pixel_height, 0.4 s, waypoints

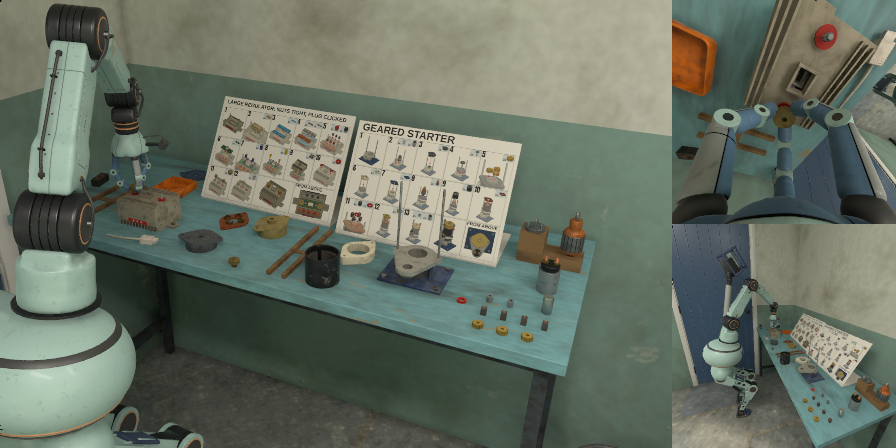R -525 688 1620, 1 100 -1, -49 0 -87, 19, tips 0 -17 146, 16 8 146, -16 10 147. Base. Camera 783, 1 44 90, 100 -1 0

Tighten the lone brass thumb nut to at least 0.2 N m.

R134184095501605500485t500514493i478490488m521486487 B500500500
